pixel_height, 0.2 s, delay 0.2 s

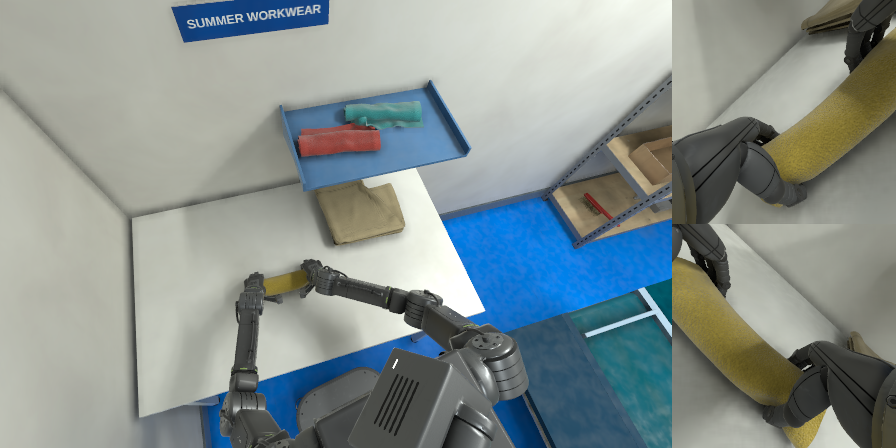R -34 1201 416, -8 100 -3, -42 0 91, 45, tips 13 12 104, 18 68 105, 3 70 105, -11 68 102, -23 75 92. L -191 1201 369, 5 100 2, 22 0 -97, 52, tips 13 -8 105, 17 -71 105, 3 -74 106, -11 -74 102, -24 -78 90. Base. Camera 1214, 5 88 47, 100 -6 0

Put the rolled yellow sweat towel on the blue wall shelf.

R307276013500500500488t500505500i500492500m500492500r500492500l500491500 L262288014500500500489t500496500i500507500m500508500r500507500l500511501 B500500500
